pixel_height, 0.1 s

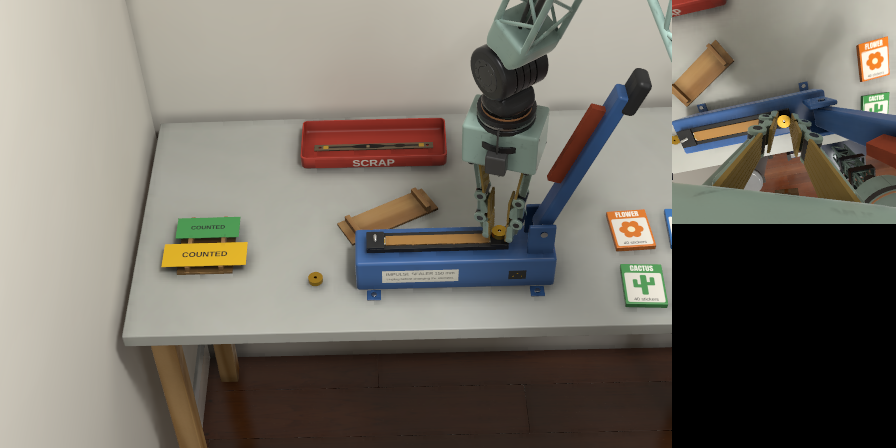R 202 1370 1298, 1 100 0, 94 -1 -35, 25. Base. Camera 1486, -4 72 69, 100 5 0

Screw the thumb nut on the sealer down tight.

R498223115500539500496 B500500500
